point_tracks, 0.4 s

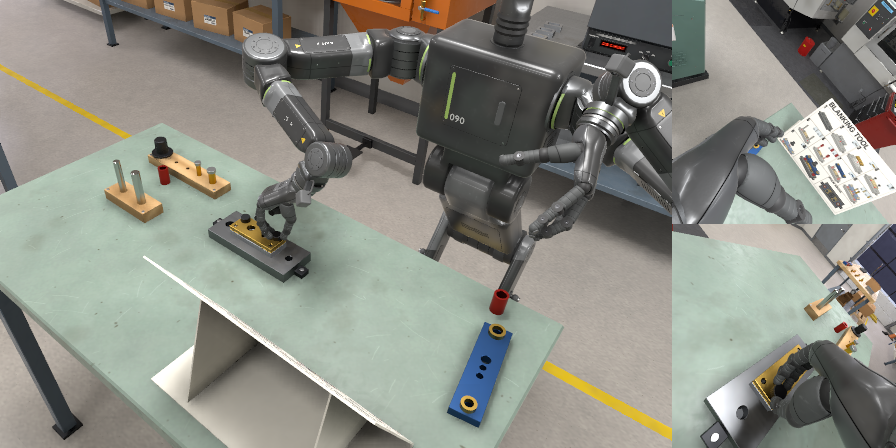R -128 19 1152, -4 78 62, -97 -19 17, 14, tips 15 31 124, 23 60 125, 6 61 125, -10 43 56, -22 42 51. L 272 -45 782, -90 35 24, -23 -88 43, 96, tips 15 12 123, 21 -106 124, 4 -106 125, -13 -107 122, -28 -104 102. Base. Camera 816, 5 -77 -63
0: (274.0, 185.9, 1.077)
1: (282.9, 233.3, 1.149)
2: (268.1, 230.2, 1.155)
3: (0.015, 0.031, 0.124)
4: (0.023, 0.060, 0.125)
5: (0.006, 0.061, 0.125)
6: (-0.010, 0.043, 0.056)
7: (-0.022, 0.042, 0.051)
10: (605.4, 160.6, 0.753)
11: (506.6, 159.3, 0.807)
12: (536.6, 226.9, 0.757)
13: (0.015, 0.012, 0.123)
14: (0.021, -0.106, 0.124)
15: (0.004, -0.106, 0.125)
16: (-0.013, -0.107, 0.122)
17: (-0.028, -0.104, 0.102)
base: (0.000, 0.000, 0.000)

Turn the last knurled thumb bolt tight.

0: (273.9, 185.9, 1.077)
1: (279.6, 232.8, 1.150)
2: (271.2, 230.1, 1.155)
3: (0.017, 0.051, 0.118)
4: (0.022, 0.052, 0.122)
5: (0.006, 0.053, 0.122)
6: (-0.011, 0.043, 0.056)
7: (-0.021, 0.042, 0.051)
10: (605.1, 160.4, 0.753)
11: (506.4, 159.0, 0.807)
12: (536.3, 226.6, 0.758)
